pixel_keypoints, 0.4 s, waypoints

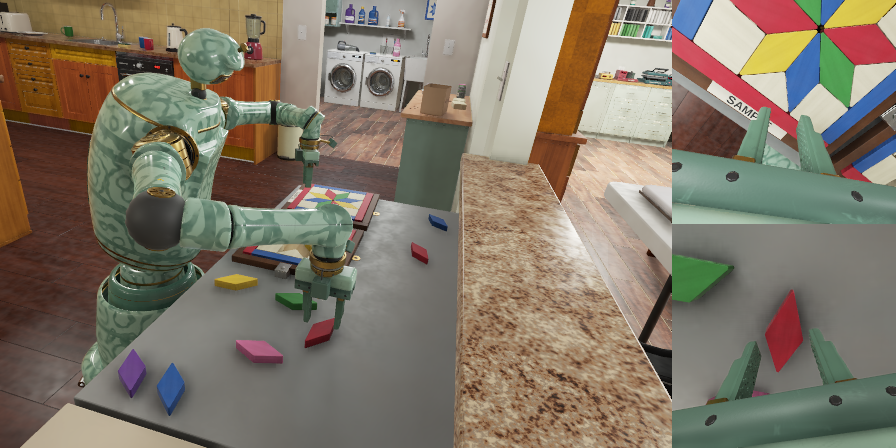R -28 191 870, -9 90 43, 96 18 -19, 53. L -98 -143 1460, -9 90 42, 24 43 -87, 29. Base. Camera 592, 8 -90 -43

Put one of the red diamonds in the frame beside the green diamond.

R490577509469644509503656509 L473385500 B500500500
